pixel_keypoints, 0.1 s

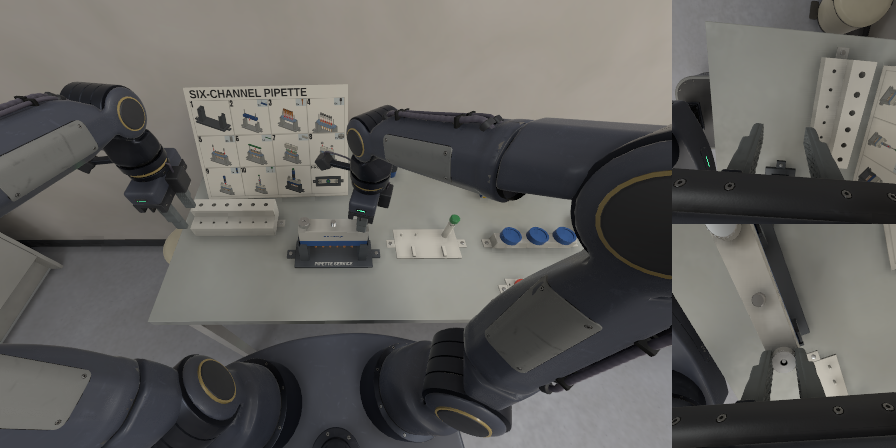R 59 -6 582, 0 57 82, 27 -79 55, 23. L -305 -22 540, 0 57 82, -1 -82 57, 42. Base. Head -6 55. Camera 1409, 0 -57 -82

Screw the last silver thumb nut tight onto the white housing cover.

R532438503522509498530481506 L315417500353462503343503497 B500500500 E500500
